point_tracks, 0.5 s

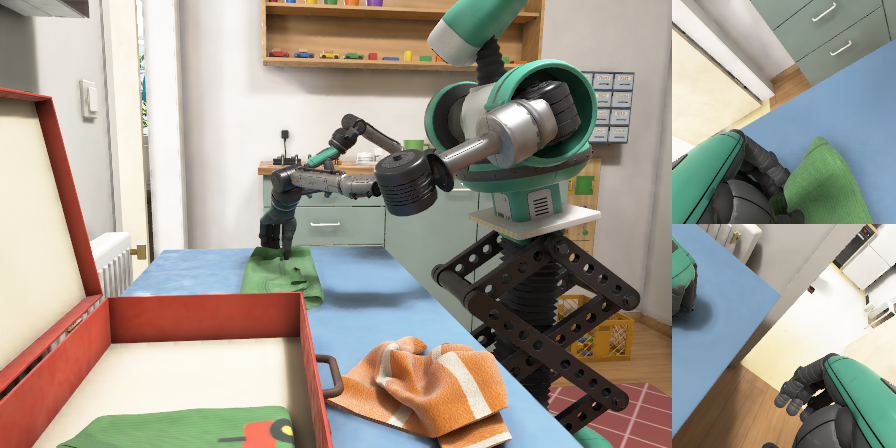R -51 -88 1495, 0 99 17, -99 2 -13, 34, tips 15 22 124, 21 71 125, 4 71 125, -13 71 122, -28 74 109. L -127 73 1284, -1 99 16, 34 16 -93, 13, tips 16 -30 124, 21 -58 126, 4 -58 125, -12 -58 122, -27 -60 109. Base. Camera 304, 1 -99 -17
0: (317.1, 150.1, 1.475)
1: (326.5, 192.2, 1.498)
2: (307.8, 192.4, 1.491)
3: (0.015, 0.022, 0.124)
4: (0.021, 0.071, 0.125)
5: (0.004, 0.071, 0.125)
6: (-0.013, 0.071, 0.122)
7: (-0.028, 0.074, 0.109)
10: (283.2, 204.1, 1.265)
11: (285.1, 253.8, 1.269)
12: (281.8, 251.0, 1.300)
13: (0.016, -0.030, 0.124)
14: (0.021, -0.058, 0.126)
15: (0.004, -0.058, 0.125)
16: (-0.012, -0.058, 0.122)
17: (-0.027, -0.060, 0.109)
base: (0.000, 0.000, 0.000)

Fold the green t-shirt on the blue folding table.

0: (316.8, 150.2, 1.475)
1: (326.4, 192.3, 1.498)
2: (307.5, 192.5, 1.491)
5: (0.004, 0.072, 0.125)
6: (-0.013, 0.072, 0.122)
10: (283.3, 205.7, 1.262)
11: (284.6, 255.0, 1.272)
12: (282.6, 253.3, 1.290)
13: (0.015, -0.034, 0.124)
14: (0.021, -0.050, 0.125)
15: (0.004, -0.048, 0.125)
16: (-0.013, -0.047, 0.121)
17: (-0.028, -0.050, 0.109)
